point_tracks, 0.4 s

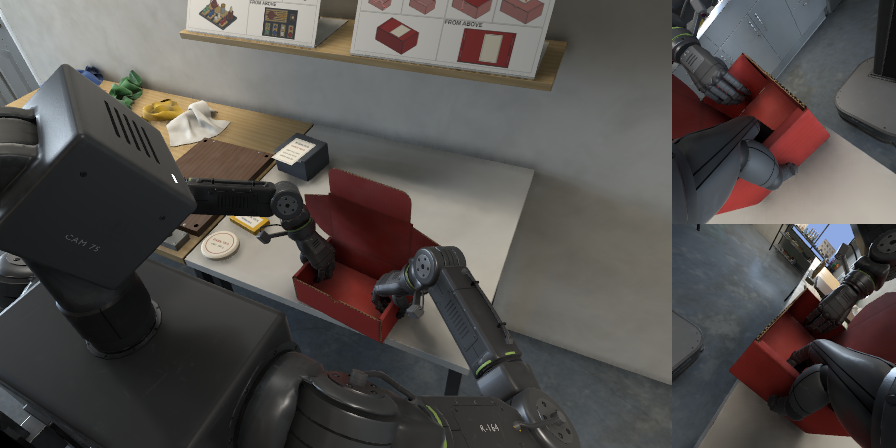R 115 181 941, 13 74 66, -82 -30 49, 23, tips 13 23 104, 18 58 105, 3 59 104, -10 60 102, -24 56 92. L -50 118 1039, -8 63 77, -79 -52 33, 4, tips 14 -32 103, 18 -48 104, 3 -48 104, -10 -47 102, -23 -45 92. Base. Camera 817, -8 -72 -69
0: (387.4, 271.4, 0.862)
1: (399.7, 314.2, 0.931)
2: (381.4, 306.1, 0.952)
3: (0.013, 0.023, 0.104)
4: (0.018, 0.058, 0.105)
5: (0.003, 0.059, 0.104)
6: (-0.010, 0.060, 0.102)
7: (-0.024, 0.056, 0.092)
10: (315.8, 243.5, 0.946)
11: (309.1, 271.6, 1.043)
12: (317.2, 277.4, 1.035)
13: (0.014, -0.032, 0.103)
14: (0.018, -0.048, 0.104)
15: (0.003, -0.048, 0.104)
16: (-0.010, -0.047, 0.102)
17: (-0.023, -0.045, 0.092)
base: (0.000, 0.000, 0.000)

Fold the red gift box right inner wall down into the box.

0: (395.6, 275.9, 0.857)
1: (397.3, 314.5, 0.937)
2: (386.3, 308.7, 0.948)
3: (0.015, 0.042, 0.098)
4: (0.017, 0.049, 0.103)
5: (0.003, 0.054, 0.104)
6: (-0.010, 0.057, 0.102)
7: (-0.023, 0.055, 0.092)
10: (316.3, 245.9, 0.952)
11: (309.3, 273.9, 1.048)
12: (316.1, 278.9, 1.042)
13: (0.016, -0.058, 0.090)
14: (0.017, -0.034, 0.098)
15: (0.004, -0.041, 0.101)
16: (-0.010, -0.042, 0.101)
17: (-0.022, -0.046, 0.091)
